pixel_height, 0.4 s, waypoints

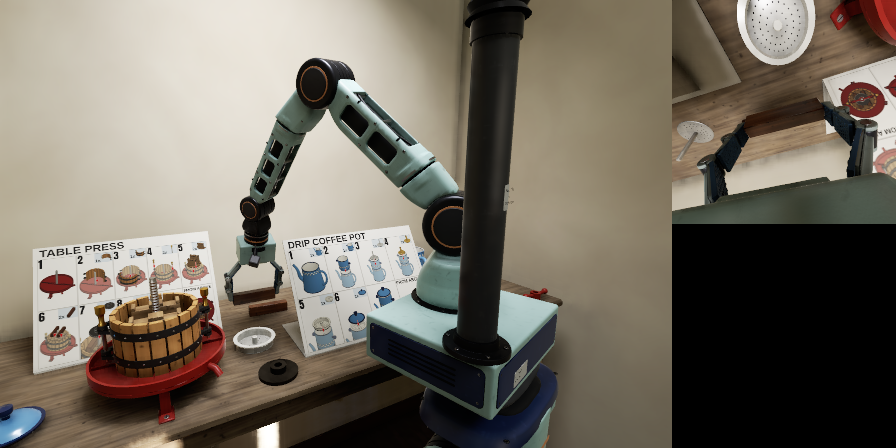R -244 382 953, -16 95 28, -90 -2 -43, 119. Base. Camera 481, 0 19 98, 100 1 0

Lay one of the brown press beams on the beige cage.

R224274177499450500490 B500500500
